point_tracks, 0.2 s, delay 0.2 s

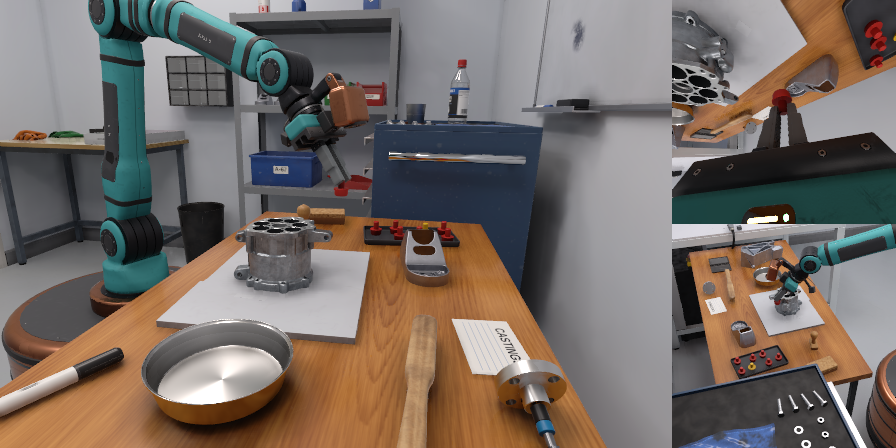R 8 -87 753, 47 88 -10, 58 -22 79, 11. Camera 287, 1 -96 -27
0: (309.6, 119.9, 0.765)
1: (334.7, 176.8, 0.741)
2: (344.4, 174.6, 0.766)

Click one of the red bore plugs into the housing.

0: (268.0, 123.5, 0.670)
1: (295.4, 188.5, 0.647)
2: (304.1, 186.8, 0.662)
